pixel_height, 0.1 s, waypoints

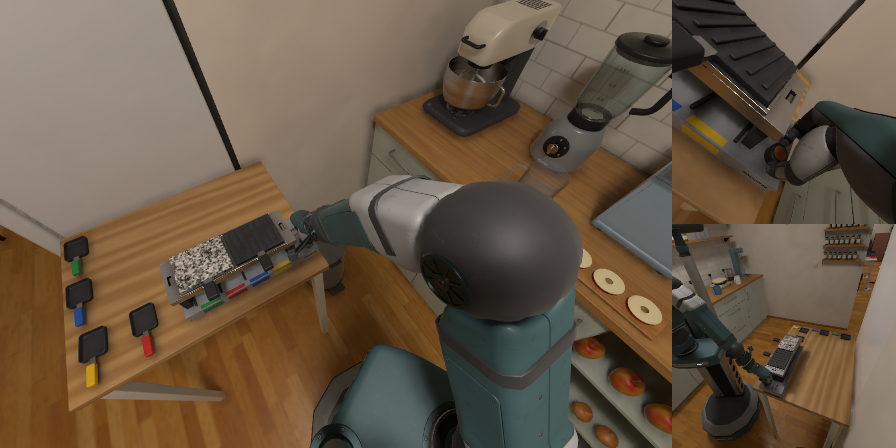R -87 645 382, -1 100 -1, -52 0 85, 12, tips 15 28 124, 15 66 126, 6 44 67. Base. Head 33 56. Camera 698, 0 83 56, 100 0 0

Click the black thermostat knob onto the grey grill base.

R304238057500500500488t501514496i502483495m500500498 B500500500 E497500
